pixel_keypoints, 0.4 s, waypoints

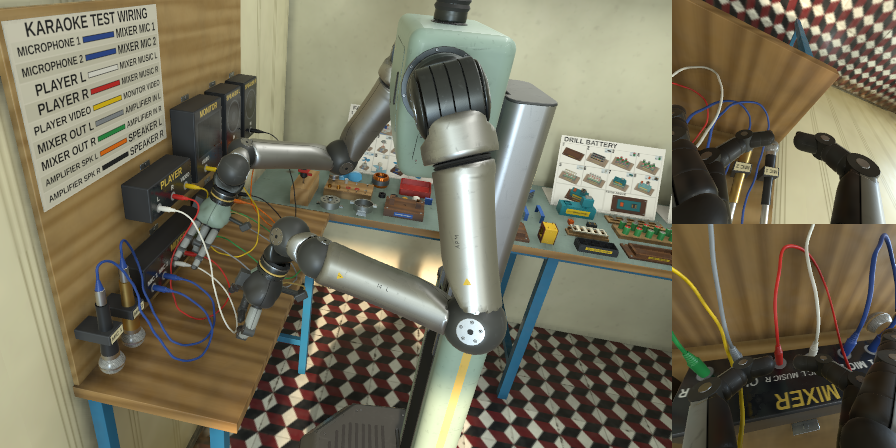R -349 62 1224, -45 83 34, -9 34 -94, 18, tips 0 -19 129, 23 102 129, 0 17 130, -23 103 129. L -197 210 976, -48 80 36, 16 49 -86, 19, tips 0 19 129, 23 -102 129, 0 -18 131, -23 -102 129. Base. Camera 821, 9 -87 -48

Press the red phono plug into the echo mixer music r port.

R380479503366533506360543500t500500500i500500500m500500500r500500500 L428586500403663497403641503t500500500i500501501m500499500r500500500 B500500500
